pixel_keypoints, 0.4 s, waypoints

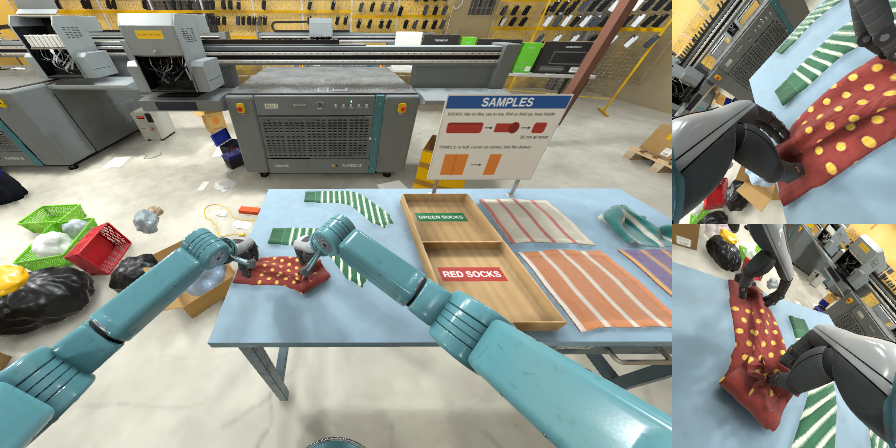R -81 122 651, 0 74 67, -67 -50 56, 1, tips 17 36 125, 22 52 126, 9 52 126. L -257 126 677, 0 74 67, 0 67 -74, 46, tips 15 -16 125, 21 -77 125, 4 -78 125. Base. Head 0 42. Camera 1384, 0 -74 -67

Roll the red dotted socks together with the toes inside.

R462514499468558505465556495t503538480i497475487m497487493 L403519501411576496419547506t500500499i500500500m500499500 E501499
